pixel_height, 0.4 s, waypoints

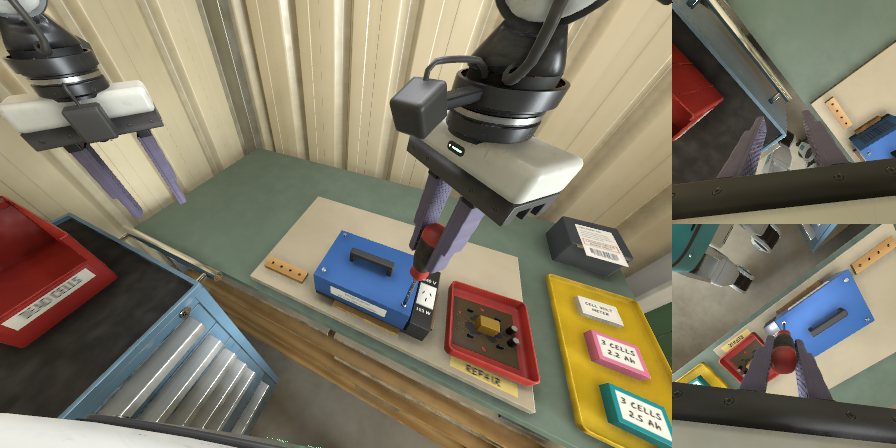R 124 239 186, 1 100 1, -35 0 94, 29. L -301 241 294, 0 100 0, 82 0 57, 53. Base. Head 8 45. Camera 497, 0 71 71, 100 0 0

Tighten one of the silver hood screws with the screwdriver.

R428248263500487501471 L157201256 B500500500
